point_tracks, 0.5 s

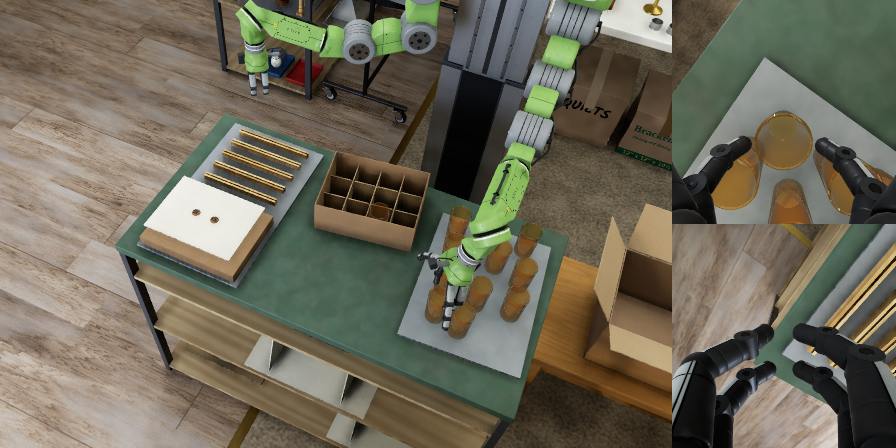R -239 -420 1992, -3 61 79, 20 78 -59, 15, tips 19 -15 146, 18 15 147, -18 15 146, -18 -15 147. L 246 169 1587, -37 62 70, -21 -78 59, 126, tips 18 98 131, 18 -104 128, -18 -37 147, -18 37 147. Base. Camera 1482, 3 -61 -79
0: (255.1, 55.4, 1.897)
1: (257.0, 83.3, 2.002)
2: (258.4, 90.7, 1.982)
3: (0.019, -0.015, 0.146)
4: (0.018, 0.015, 0.147)
5: (-0.018, 0.015, 0.146)
6: (-0.018, -0.015, 0.147)
10: (459.2, 263.9, 1.504)
11: (426.1, 267.4, 1.630)
12: (443.9, 317.6, 1.545)
13: (0.018, 0.098, 0.131)
14: (0.018, -0.104, 0.128)
15: (-0.018, -0.037, 0.147)
16: (-0.018, 0.037, 0.147)
base: (0.000, 0.000, 0.000)

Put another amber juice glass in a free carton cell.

0: (255.0, 55.4, 1.897)
1: (256.9, 83.3, 2.002)
2: (258.3, 90.7, 1.982)
4: (0.018, 0.016, 0.147)
5: (-0.018, 0.016, 0.146)
10: (457.5, 269.1, 1.521)
11: (424.9, 272.2, 1.647)
12: (442.4, 322.1, 1.562)
13: (0.018, 0.098, 0.130)
15: (-0.018, -0.038, 0.147)
